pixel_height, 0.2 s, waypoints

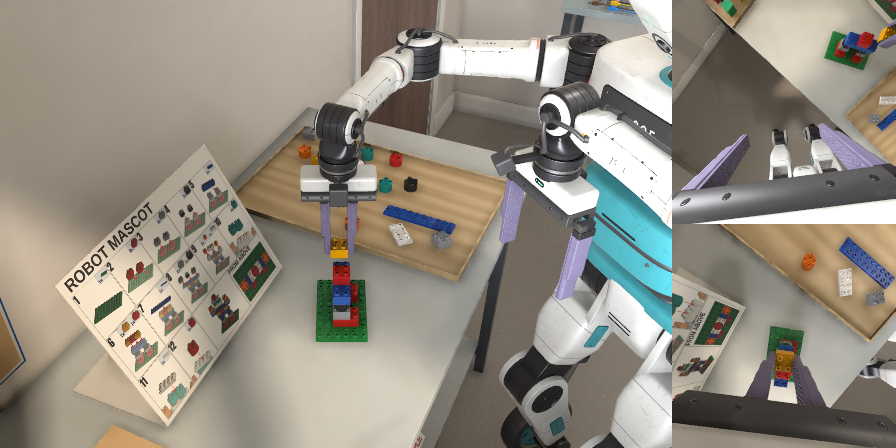R 3 866 1015, 1 100 0, 100 -1 0, 31. L 296 724 811, 0 100 0, -42 0 91, 128. Base. Camera 1001, 0 63 78, 100 0 0

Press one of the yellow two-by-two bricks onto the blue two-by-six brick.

R338248128500499500469 L534260277 B500500500
